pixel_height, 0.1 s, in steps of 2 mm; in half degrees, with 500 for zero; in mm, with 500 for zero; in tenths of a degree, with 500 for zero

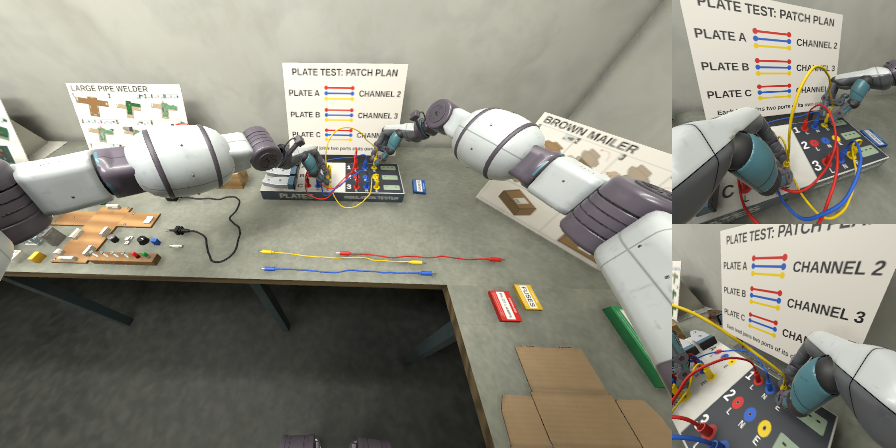R 150 489 706, -50 84 -20, -31 4 95, 0, tips 21 46 153, 25 71 155, 9 55 79. L -34 491 601, 58 81 -8, -8 -3 -100, 0, tips 21 -44 153, 24 -70 154, 9 -56 78. Base. Camera 1353, 0 78 63, 100 0 0

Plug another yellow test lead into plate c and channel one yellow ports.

R376159430t502515495i502484494m500500500 L325178429500500500500t503486496i503515495m500500500
